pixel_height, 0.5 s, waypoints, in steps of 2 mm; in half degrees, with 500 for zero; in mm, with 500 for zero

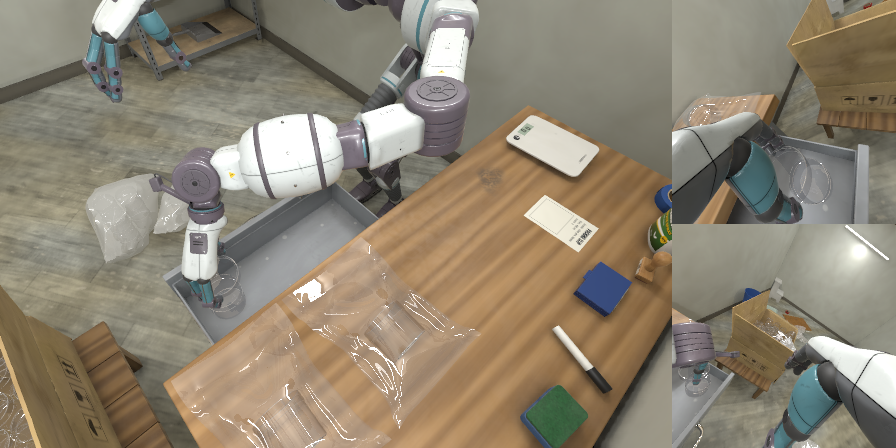R -352 402 631, 0 100 0, -75 0 -67, 119, tips 21 -14 152, 30 130 154, 6 130 155. L -262 721 382, 3 98 19, 6 -19 98, 86, tips 21 -8 154, 30 -115 157, 5 -114 154. Camera 1544, 1 81 58, 100 -1 0

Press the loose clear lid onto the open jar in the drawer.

R148076571i500500500m500500500 L214285382498500502485t501464495i499519501m501519498
